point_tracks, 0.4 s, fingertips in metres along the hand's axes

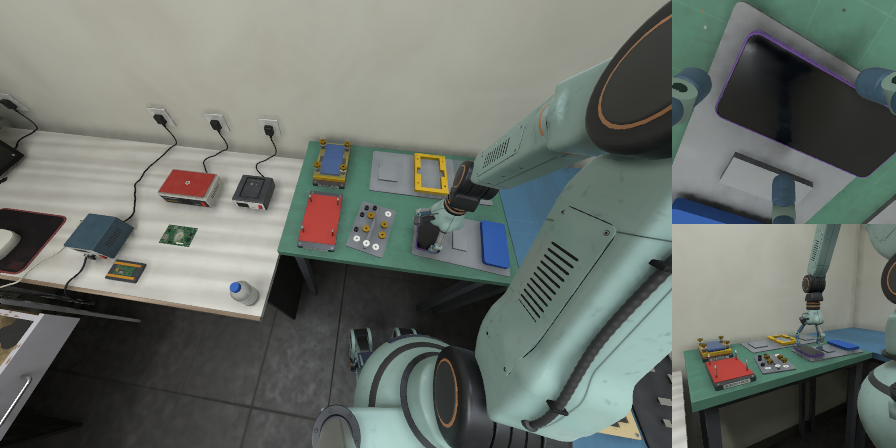R 302 29 699, 0 49 87, 26 -84 47, 97, tips 0 -57 147, 49 28 147, -49 28 147. Base. Camera 1503, 0 -49 -87
0: (448.8, 211.9, 0.594)
1: (430.7, 249.3, 0.671)
2: (432.8, 216.8, 0.726)
3 thumb: (0.000, -0.057, 0.147)
4 index: (0.049, 0.028, 0.147)
5 middle: (-0.049, 0.028, 0.147)
base: (0.000, 0.000, 0.000)

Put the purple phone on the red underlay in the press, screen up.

0: (444.4, 217.8, 0.620)
1: (427.4, 253.2, 0.697)
2: (429.7, 221.5, 0.752)
5 middle: (-0.050, 0.028, 0.147)
